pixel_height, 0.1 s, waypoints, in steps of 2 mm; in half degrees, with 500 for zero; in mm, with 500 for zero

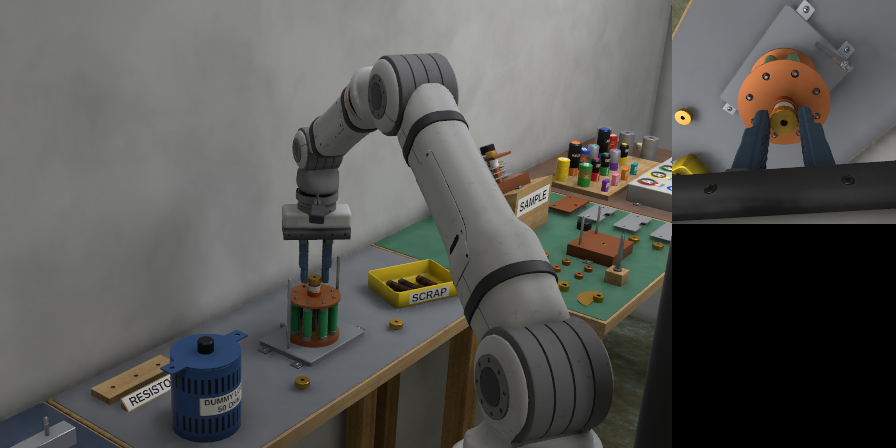R -10 677 1469, 0 100 0, -99 0 -11, 24. Camera 1603, 1 37 93, 100 -4 0

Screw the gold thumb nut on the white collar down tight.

R314274463501575500476
